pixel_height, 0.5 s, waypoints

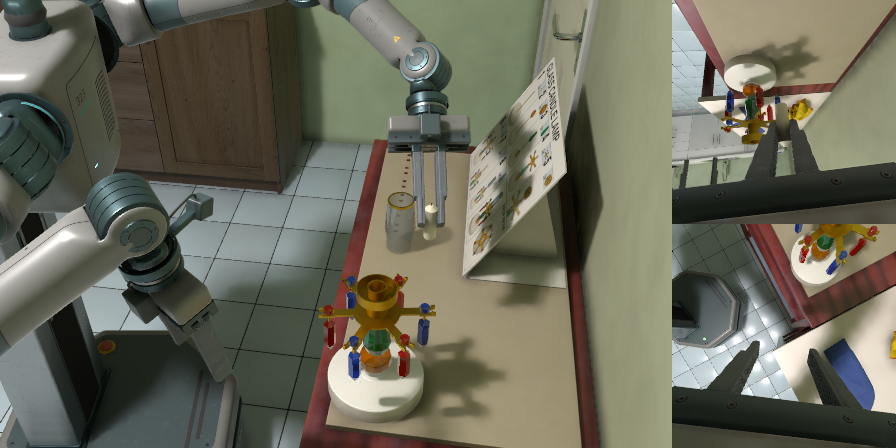R -191 742 664, 14 98 15, 69 1 -72, 75. L 131 750 938, -1 58 -82, 100 0 -2, 18. Camera 988, -1 63 78, 100 2 0

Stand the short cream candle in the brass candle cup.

R199350245 L376239288499500500494
